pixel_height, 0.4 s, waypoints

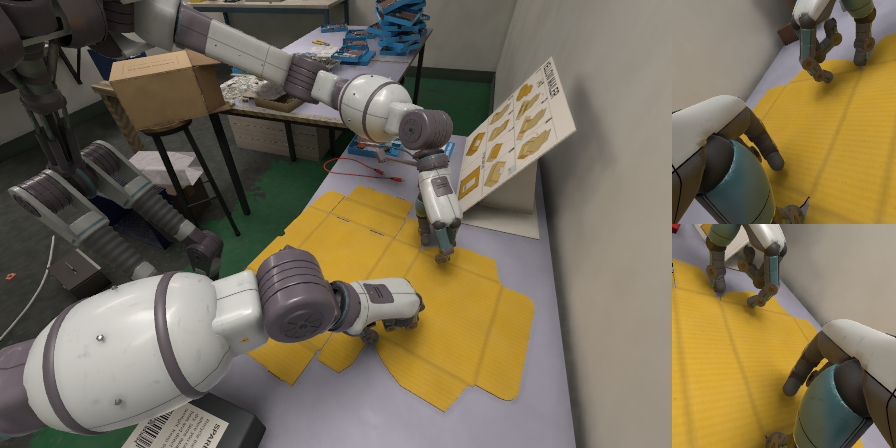R 69 510 255, 13 99 3, 95 -14 27, 26, tips 19 26 151, 23 89 148, 9 56 79. L 186 510 437, 4 99 -14, -24 15 96, 25, tips 22 -28 151, 23 -91 148, 9 -56 78. Base. Camera 533, -4 70 72, 100 5 0

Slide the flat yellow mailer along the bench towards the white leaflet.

R390309018501483499499t503500500i500500500m500500500 L419233019500485500504t500504501m500501501 B500500500
